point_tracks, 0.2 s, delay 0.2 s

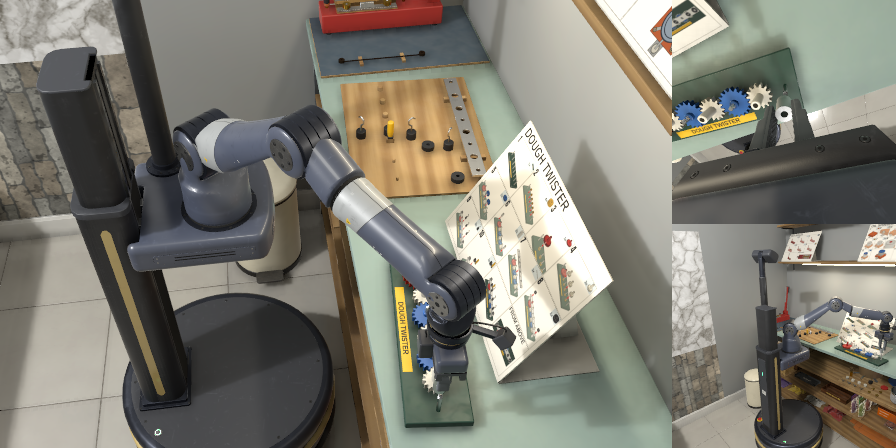R 175 252 1211, 2 70 71, 3 71 -70, 21. Base. Camera 1162, -2 -70 -71
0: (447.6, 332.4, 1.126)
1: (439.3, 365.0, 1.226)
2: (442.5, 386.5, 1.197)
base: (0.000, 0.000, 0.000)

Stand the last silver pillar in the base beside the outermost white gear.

0: (447.5, 334.8, 1.125)
1: (439.7, 368.9, 1.223)
2: (442.5, 387.8, 1.198)
